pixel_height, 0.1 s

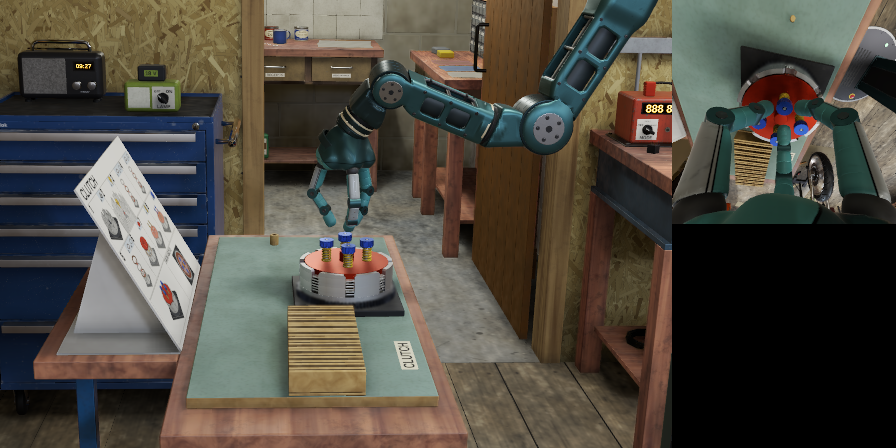R 23 451 1612, 0 100 -1, 97 -1 -25, 30, tips 0 -23 152, 20 12 152, -20 12 152. Base. Camera 597, 0 27 96, 100 -2 0

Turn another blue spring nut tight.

R344220144500500500501t500500500i500499500m500500500 B500500500
